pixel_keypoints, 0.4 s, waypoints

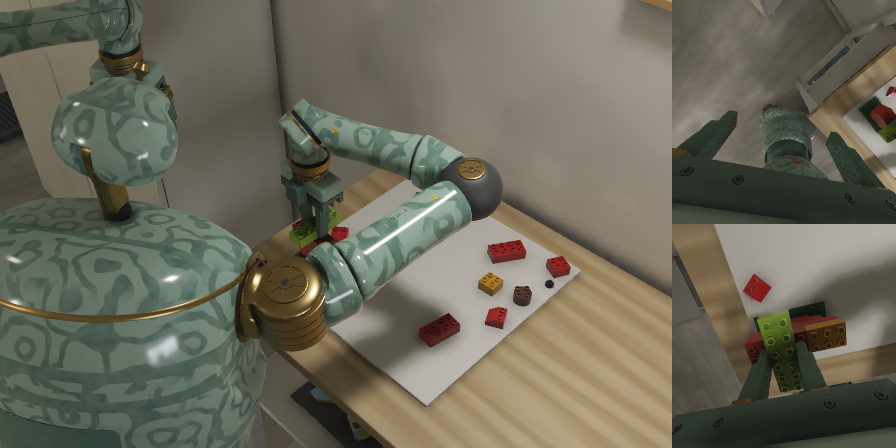R -38 0 1409, 4 74 67, 67 48 -57, 30. L -341 -171 1376, 4 74 67, 97 14 -21, 110. Base. Camera 1822, -4 -74 -67

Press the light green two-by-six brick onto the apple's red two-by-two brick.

R474424503475498497482506509 L289262500 B500500500
